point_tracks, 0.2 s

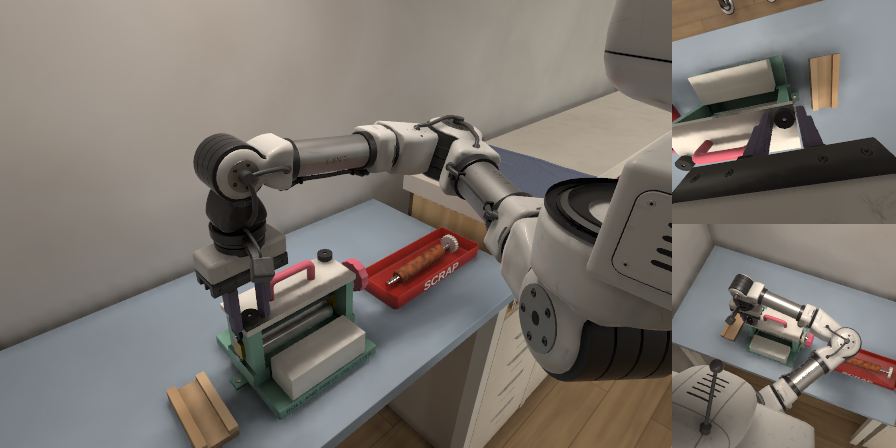R -122 128 586, 0 87 50, -74 33 -58, 34. Base. Camera 555, 0 -87 -50
0: (239.4, 241.9, 0.526)
1: (265.1, 304.9, 0.602)
2: (232.0, 322.5, 0.571)
base: (0.000, 0.000, 0.000)

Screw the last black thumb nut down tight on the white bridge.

0: (240.1, 241.6, 0.527)
1: (254.3, 309.5, 0.594)
2: (243.8, 317.3, 0.579)
